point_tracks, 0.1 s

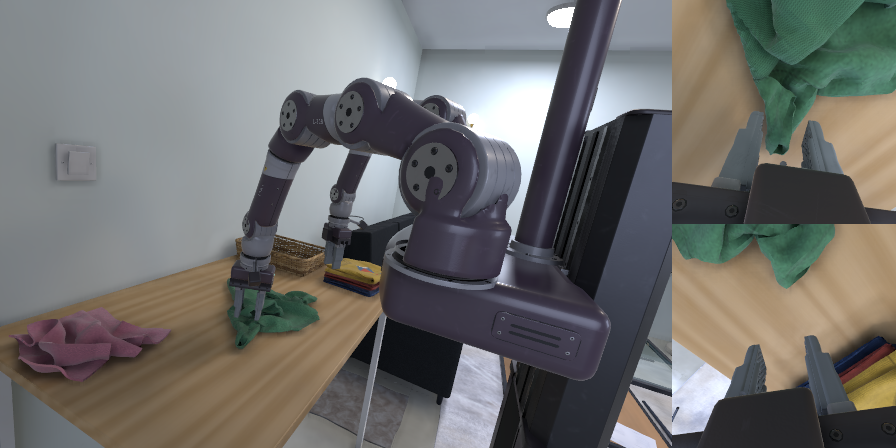R -12 125 1048, -15 97 19, -54 -24 81, 38. L -215 215 790, -19 95 25, 98 17 9, 38. Base. Camera 463, 14 -97 -19
0: (336.8, 225.7, 1.024)
1: (336.1, 264.6, 1.024)
2: (326.7, 258.6, 1.071)
10: (253.3, 265.8, 0.760)
11: (258.9, 312.6, 0.792)
12: (235.2, 309.1, 0.787)
base: (0.000, 0.000, 0.000)

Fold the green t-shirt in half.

0: (334.2, 227.5, 1.022)
1: (333.9, 266.5, 1.022)
2: (323.9, 260.4, 1.067)
10: (255.6, 262.5, 0.761)
11: (261.1, 310.3, 0.788)
12: (238.4, 305.3, 0.791)
